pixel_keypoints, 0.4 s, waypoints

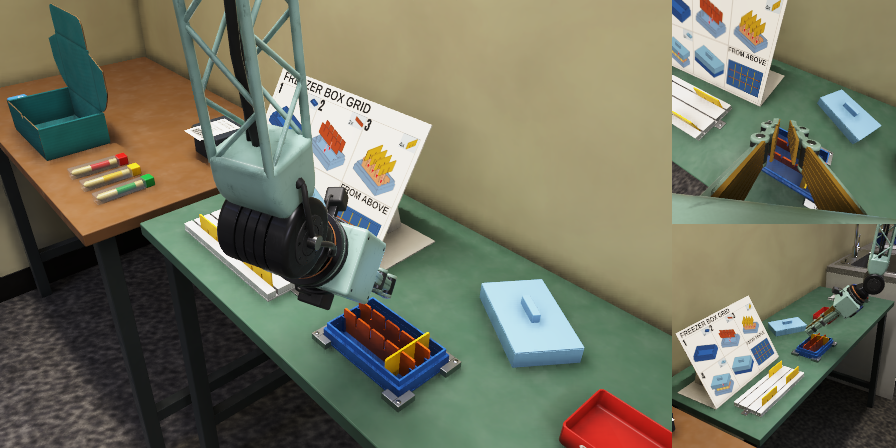R 59 89 920, 36 25 90, 88 24 -42, 18. Base. Camera 688, 0 -84 -54

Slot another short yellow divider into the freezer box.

R503521561494540556517540572 B500500500
